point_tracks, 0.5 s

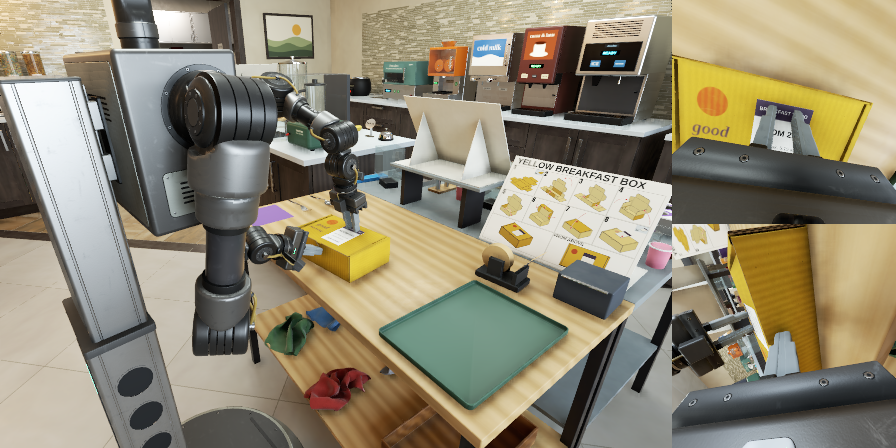R -54 77 1062, 67 12 74, -29 95 11, 0. L 51 7 1139, 17 83 53, 69 29 -67, 22. Base. Camera 1349, -2 -91 -41
0: (284.3, 246.6, 0.974)
1: (317.2, 246.4, 1.061)
2: (315.2, 253.0, 1.063)
10: (345.5, 191.4, 1.075)
11: (356.5, 227.3, 1.125)
12: (346.8, 223.3, 1.153)
base: (0.000, 0.000, 0.000)

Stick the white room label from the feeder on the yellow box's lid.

0: (284.5, 246.6, 0.974)
1: (317.4, 246.5, 1.061)
2: (315.4, 253.0, 1.063)
10: (334.5, 196.3, 1.049)
11: (346.1, 232.9, 1.099)
12: (336.4, 228.7, 1.127)
